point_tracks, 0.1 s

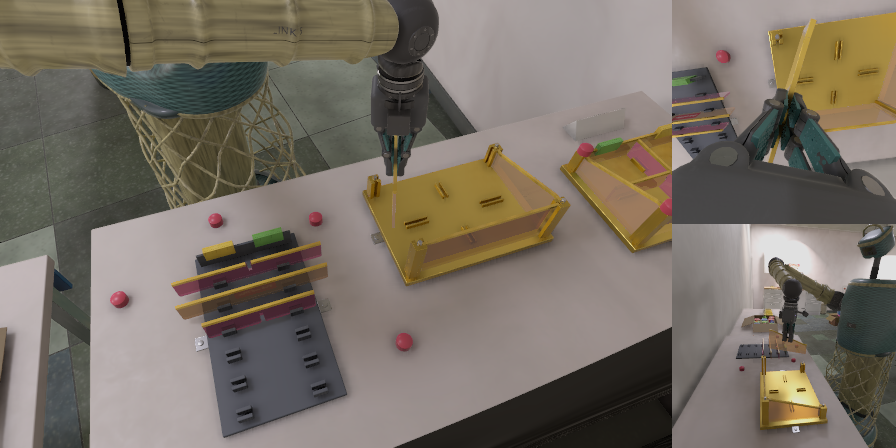R 101 -110 721, 7 60 80, 99 4 -11, 4. Base. Camera 736, -1 -58 -82
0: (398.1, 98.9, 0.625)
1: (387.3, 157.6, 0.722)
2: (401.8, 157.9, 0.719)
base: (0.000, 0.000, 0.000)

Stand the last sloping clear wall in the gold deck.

0: (404.5, 104.2, 0.622)
1: (391.7, 162.9, 0.719)
2: (403.5, 162.2, 0.719)
